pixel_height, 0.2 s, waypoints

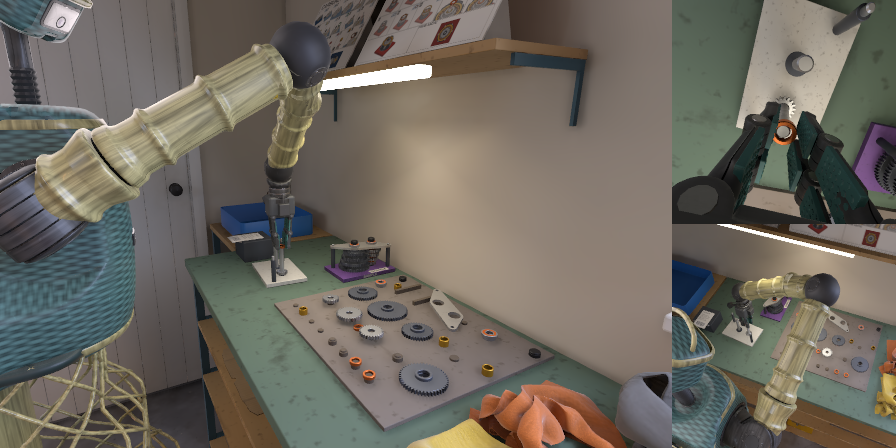R -171 376 1205, -1 100 1, 91 1 41, 20. Base. Camera 499, 0 26 97, 100 0 0

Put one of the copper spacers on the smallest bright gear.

R280242120500500500480
